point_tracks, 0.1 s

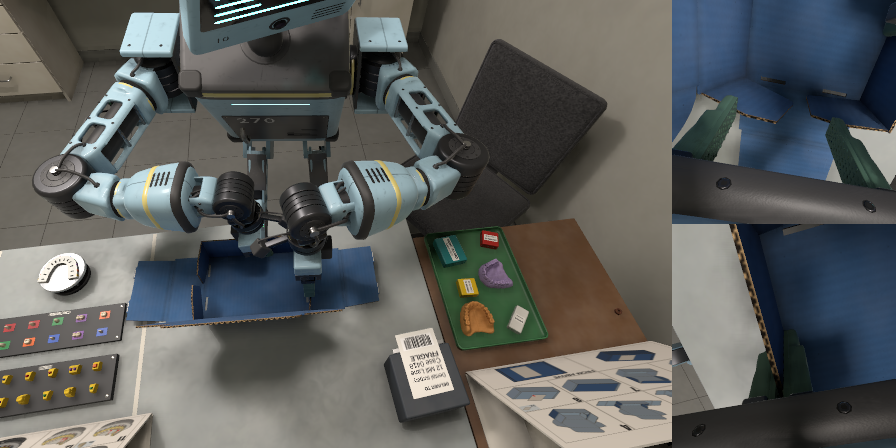R -159 60 865, 15 53 83, 8 83 -55, 3. L -56 98 764, -3 57 82, -6 -82 56, 81. Base. Camera 1607, 4 -54 -84
0: (249.2, 221.0, 0.765)
1: (266.7, 244.6, 0.871)
2: (266.5, 253.0, 0.859)
10: (306.1, 239.8, 0.665)
11: (307.4, 249.5, 0.793)
12: (308.5, 293.6, 0.736)
base: (0.000, 0.000, 0.000)

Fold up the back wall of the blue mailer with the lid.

0: (249.3, 224.5, 0.772)
1: (266.8, 247.4, 0.878)
2: (266.5, 254.9, 0.868)
10: (305.8, 240.6, 0.679)
11: (307.4, 250.2, 0.805)
12: (308.5, 289.5, 0.756)
